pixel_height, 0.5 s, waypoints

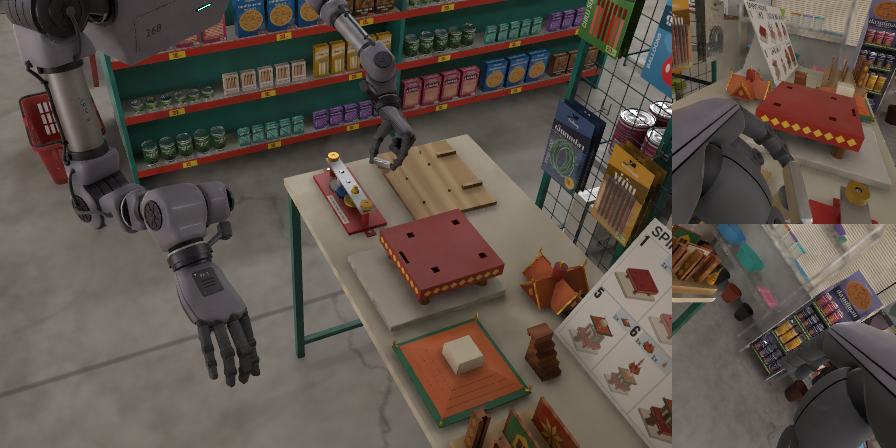R -153 797 596, -3 94 -33, 67 -23 -71, 96, tips 15 -12 123, 26 105 124, 5 106 125, -16 106 122, -40 102 103. L 130 948 1267, -36 69 -63, -82 9 57, 32, tips 13 -12 124, 23 -74 126, 5 -45 63, -12 -43 56, -28 -40 51. Base. Camera 1065, 1 67 74, 100 -1 0

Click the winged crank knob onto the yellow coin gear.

R225352267 L357172109489496534485t504470494i497529491m500500500r500500500l500500500 B500500500
